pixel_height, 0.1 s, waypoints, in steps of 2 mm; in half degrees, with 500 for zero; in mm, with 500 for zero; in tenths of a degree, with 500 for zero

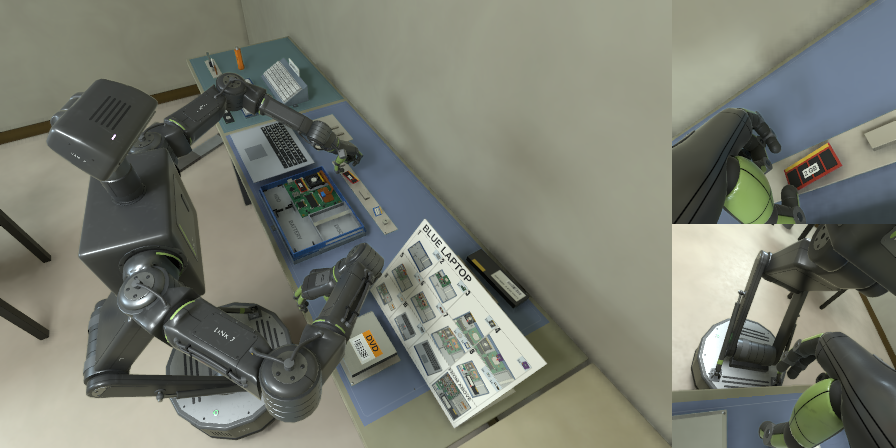R -59 840 425, 0 100 0, -99 0 11, 56, tips 15 11 124, 24 82 126, 6 83 125, -10 40 66, -22 39 60. L 26 900 1002, 0 100 -1, -82 -1 -58, 23, tips 16 -20 107, 17 -73 108, 6 -43 74, -10 -40 67, -21 -39 60. Base. Camera 1737, -2 77 64, 100 2 0

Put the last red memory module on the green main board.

R319306448499500500501t500499500i500501500m500500500r500500499l500500500 L347174404500500500501t500500500i500500500m500500500l500500500 B500500499
